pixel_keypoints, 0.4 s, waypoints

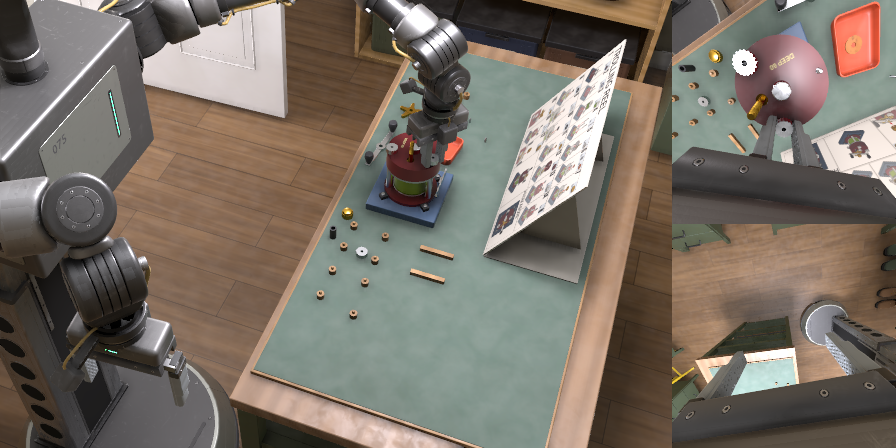R -247 194 1096, -2 66 76, -96 -22 17, 110. L 193 -132 1782, -2 65 76, 88 -35 32, 22. Base. Camera 1418, 2 -65 -76

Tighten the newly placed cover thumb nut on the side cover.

R283652500 L601333500603404494587396507 B500500500
